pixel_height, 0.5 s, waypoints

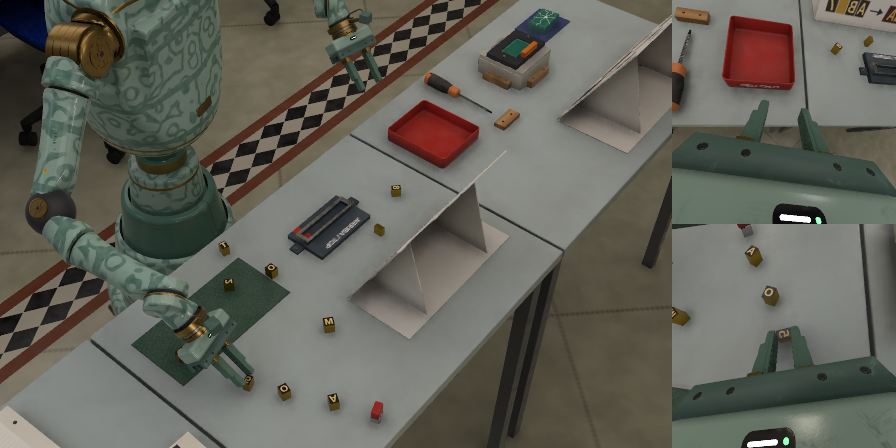R -188 1441 1001, 63 72 -31, -44 0 -90, 20. L 65 1363 1787, 45 70 -55, -77 0 -63, 42. Base. Camera 1474, -1 72 69, 100 1 0

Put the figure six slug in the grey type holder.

R244349089500494500480
